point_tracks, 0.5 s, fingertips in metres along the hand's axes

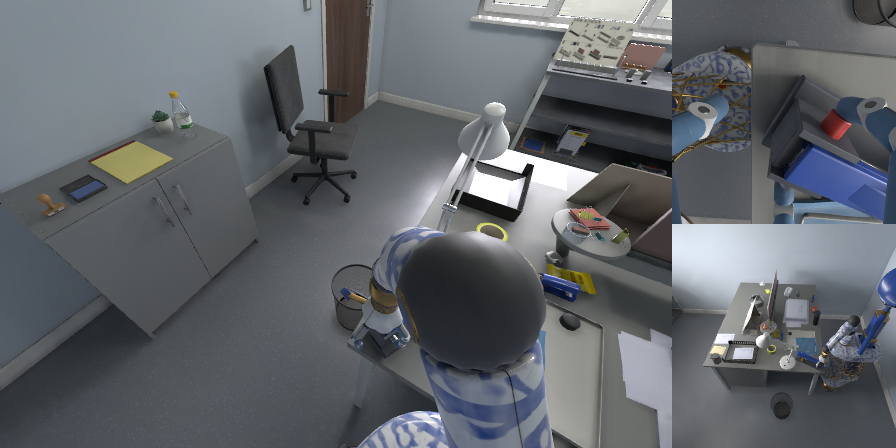R 102 270 710, 0 71 71, 84 -38 38, 91, tips 0 -56 147, 46 27 147, -45 26 146. Base. Head 31 46. Camera 764, 0 -70 -72
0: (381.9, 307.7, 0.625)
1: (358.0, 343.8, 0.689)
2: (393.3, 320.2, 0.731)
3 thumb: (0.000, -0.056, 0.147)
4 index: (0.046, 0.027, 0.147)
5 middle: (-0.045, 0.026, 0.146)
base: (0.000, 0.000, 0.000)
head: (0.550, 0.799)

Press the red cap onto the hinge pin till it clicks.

0: (384.5, 303.5, 0.608)
1: (361.5, 339.9, 0.674)
2: (394.5, 317.8, 0.713)
4 index: (0.033, 0.030, 0.146)
5 middle: (-0.032, 0.033, 0.145)
